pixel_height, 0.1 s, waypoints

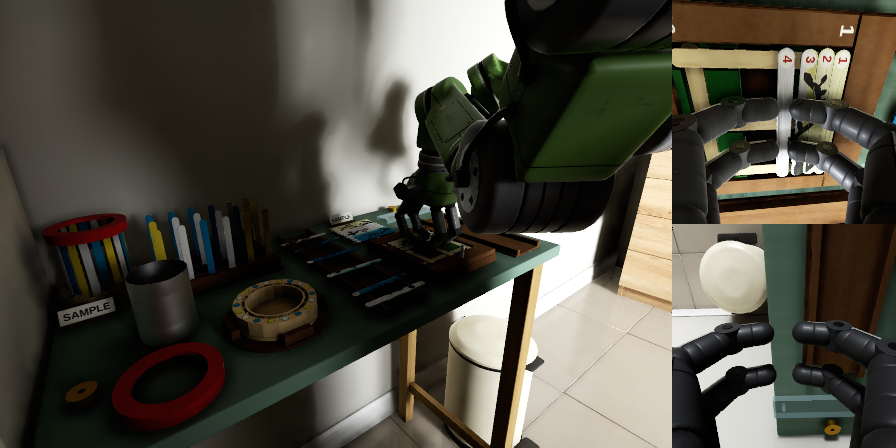R 322 210 777, 0 100 -1, -83 0 -55, 12, tips 18 -14 131, 18 14 130, -18 14 131, -18 -14 130. L 158 260 615, -7 99 10, -56 -12 82, 6, tips 18 11 130, 18 -11 130, -18 -11 130, -18 11 130. Base. Camera 280, -1 33 95, 100 4 0

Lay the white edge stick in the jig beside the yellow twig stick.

R477194070500501500499t500502499i500499500m500500500r500502500 L421242020500500501505t500502500i500497500m500498500r500502500 B500500500
